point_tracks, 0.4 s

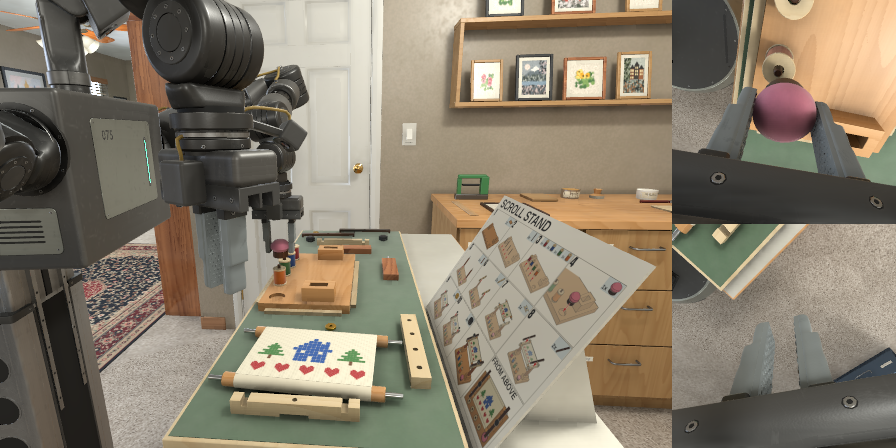R -108 51 359, 0 97 24, 82 13 -55, 18. L -131 55 870, 1 97 25, 100 1 -8, 44. Base. Camera 399, -1 -97 -24
0: (213.8, 149.4, 0.331)
1: (211.3, 271.2, 0.370)
2: (237.0, 279.4, 0.349)
10: (276.5, 196.0, 0.839)
11: (292.6, 246.5, 0.867)
12: (265.9, 246.1, 0.872)
base: (0.000, 0.000, 0.000)

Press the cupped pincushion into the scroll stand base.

0: (213.8, 149.5, 0.331)
1: (211.3, 271.2, 0.370)
2: (237.0, 279.4, 0.349)
10: (272.5, 222.9, 0.797)
11: (287.5, 275.1, 0.824)
12: (263.8, 274.6, 0.829)
